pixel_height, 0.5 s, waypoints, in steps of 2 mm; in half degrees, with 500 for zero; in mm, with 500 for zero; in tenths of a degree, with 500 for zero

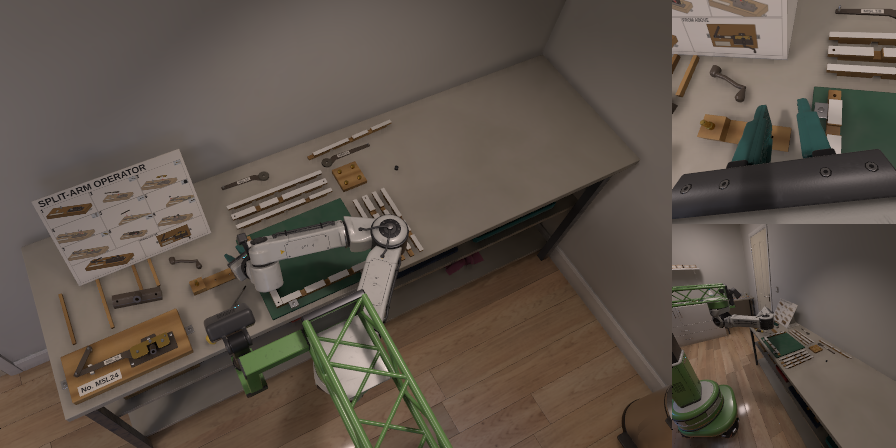R -245 1504 767, -51 63 59, 74 -4 67, 30. Base. Camera 2460, 3 86 50, 100 -4 0

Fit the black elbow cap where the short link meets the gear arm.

R290219478503527502500 B500500500
